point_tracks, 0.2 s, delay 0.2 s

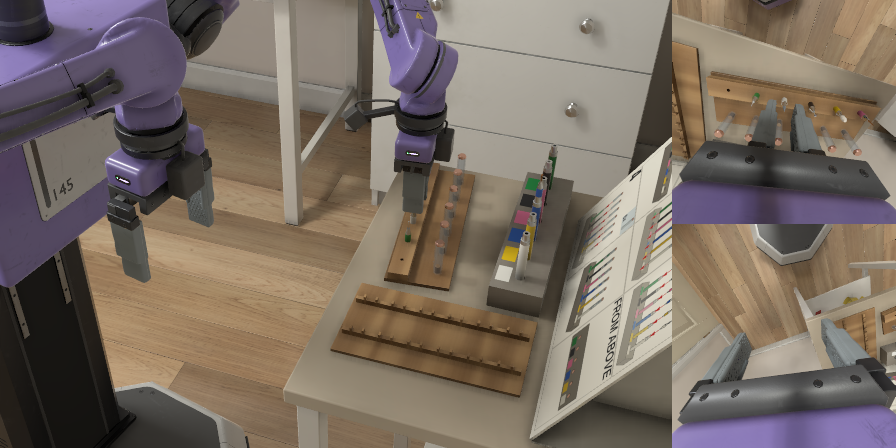R -175 16 969, 1 78 63, 52 -54 66, 94. L 112 -38 1307, 0 78 63, 25 -61 75, 22. Base. Camera 856, -1 -78 -63
0: (153.7, 143.4, 0.893)
1: (132.2, 269.4, 0.931)
2: (202.2, 209.7, 1.006)
10: (418.7, 125.0, 1.232)
11: (416.8, 187.9, 1.323)
12: (411.4, 205.4, 1.291)
base: (0.000, 0.000, 0.000)

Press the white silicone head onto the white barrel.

0: (154.2, 143.6, 0.893)
1: (132.6, 269.6, 0.931)
2: (202.6, 210.0, 1.006)
10: (417.8, 144.2, 1.251)
11: (416.0, 204.9, 1.343)
12: (410.6, 222.5, 1.311)
